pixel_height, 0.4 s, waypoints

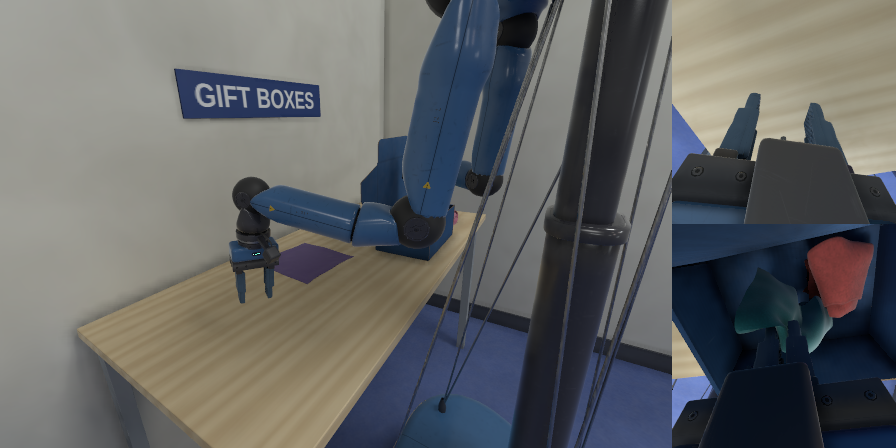R 282 297 1175, -8 100 0, 56 4 83, 10. L -193 354 613, -10 99 4, 90 7 43, 48. Base. Camera 471, -1 31 95, 100 4 0

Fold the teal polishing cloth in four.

R411199175500500500495 L254292118
